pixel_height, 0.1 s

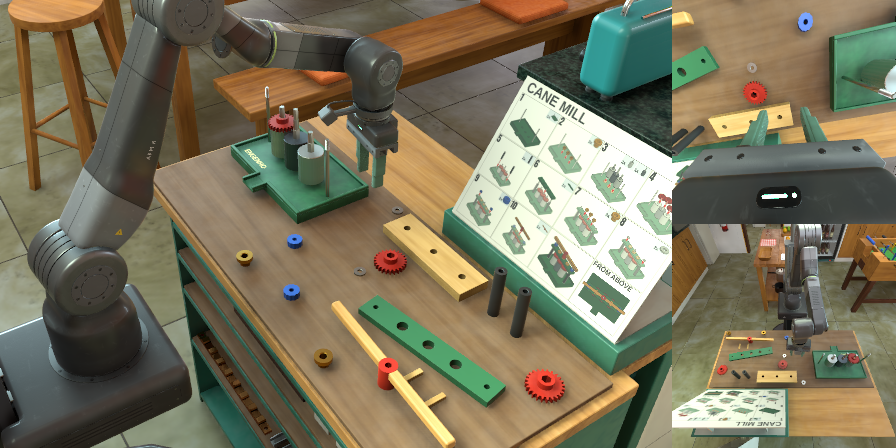R 70 838 1185, 0 100 1, -45 -1 89, 46. Base. Camera 1019, 0 63 78, 100 -1 0

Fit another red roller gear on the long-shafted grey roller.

R382198148499495500500 B500500500
